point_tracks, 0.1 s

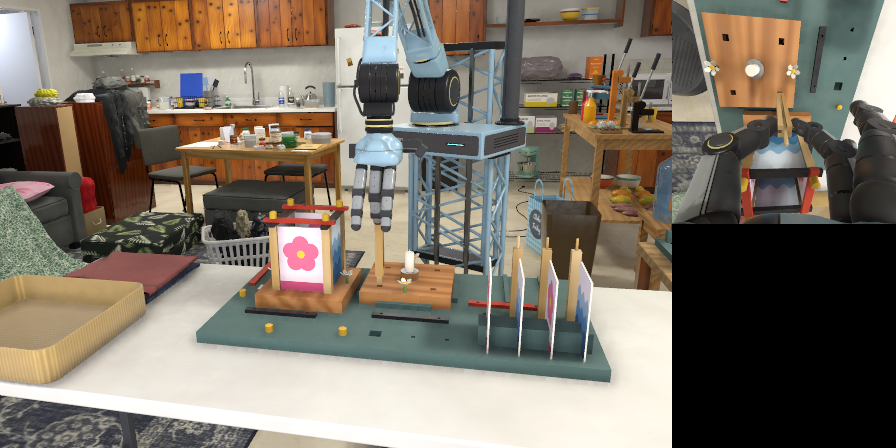R 94 -23 1232, 1 98 20, -24 20 -95, 11, tips 0 -18 175, 30 95 176, 0 16 177, -30 98 175. Base. Camera 542, -3 -96 -27
0: (378.1, 157.5, 1.207)
1: (379.2, 211.2, 1.247)
2: (376.8, 213.8, 1.217)
3: (0.000, -0.018, 0.175)
4: (0.030, 0.095, 0.176)
5: (0.000, 0.016, 0.177)
6: (-0.030, 0.098, 0.175)
base: (0.000, 0.000, 0.000)

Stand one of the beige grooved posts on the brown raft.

0: (379.0, 159.2, 1.208)
1: (379.4, 213.2, 1.242)
2: (377.9, 215.0, 1.223)
3: (0.000, 0.005, 0.163)
5: (0.000, -0.020, 0.156)
6: (-0.030, 0.097, 0.176)
